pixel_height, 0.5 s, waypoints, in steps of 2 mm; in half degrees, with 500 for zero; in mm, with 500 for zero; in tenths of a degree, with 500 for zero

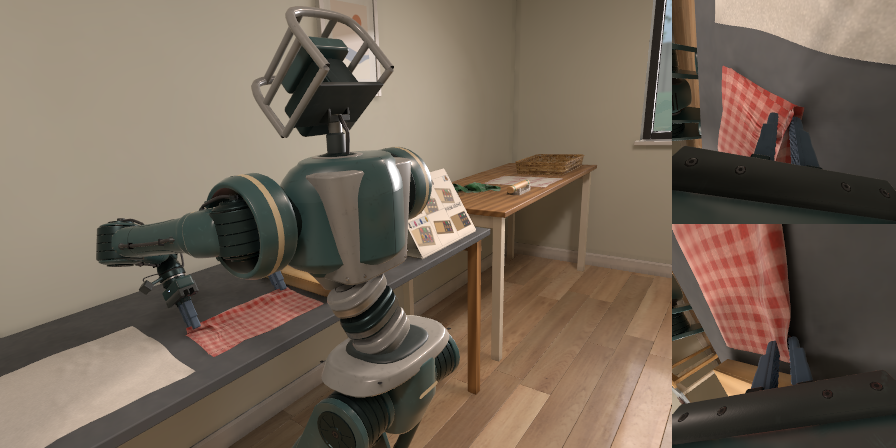R -212 513 1268, 38 85 -36, -62 52 58, 14. L -414 512 1046, 39 85 -37, -62 53 58, 16. Base. Camera 1336, -2 25 97, 100 8 0

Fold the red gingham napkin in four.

R280285413500500500512 L194323414500500500510 B500500500
